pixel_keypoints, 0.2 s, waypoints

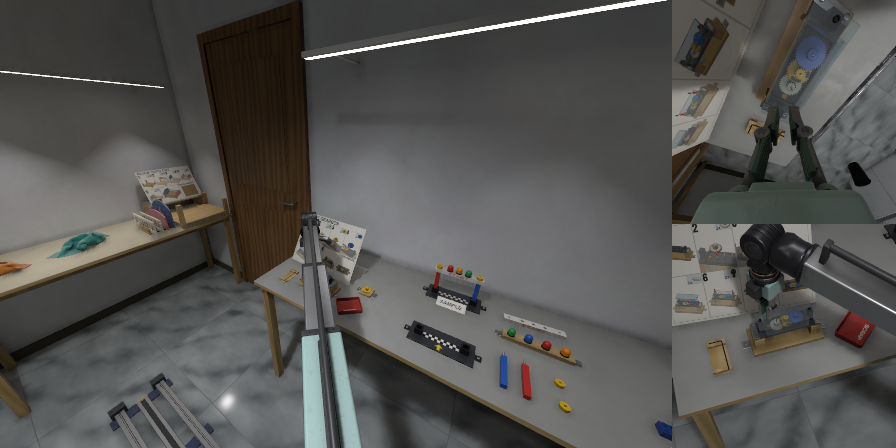R -123 189 1164, 0 92 40, -5 40 -92, 13. Camera 771, 0 -92 -40

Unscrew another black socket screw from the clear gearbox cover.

R475524493479555491475559496
